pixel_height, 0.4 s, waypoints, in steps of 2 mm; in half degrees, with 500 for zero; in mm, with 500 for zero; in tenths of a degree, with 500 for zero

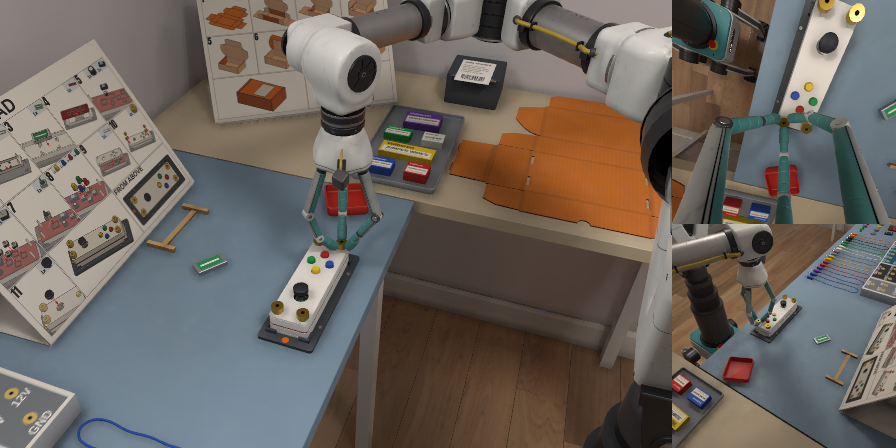R 12 617 737, 0 100 0, -85 0 53, 12, tips 0 -13 198, 11 6 199, -11 7 199. Base. Camera 1470, 0 62 78, 100 -1 0

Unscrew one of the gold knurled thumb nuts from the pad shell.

R341240427500439500501t500499500i501501500m499500500 B500500500
